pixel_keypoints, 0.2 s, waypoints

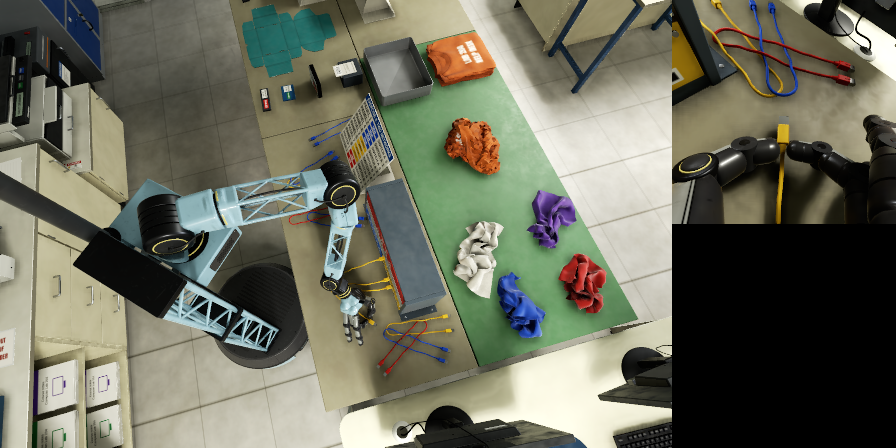R 137 406 1595, 55 71 44, -58 70 -42, 6, tips 0 -17 158, 30 101 174, 0 13 160, -30 108 170. Camera 1659, -5 -37 -93

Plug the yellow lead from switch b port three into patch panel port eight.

R513610485530635484529639488t500513491i500498501m500478486r500492505
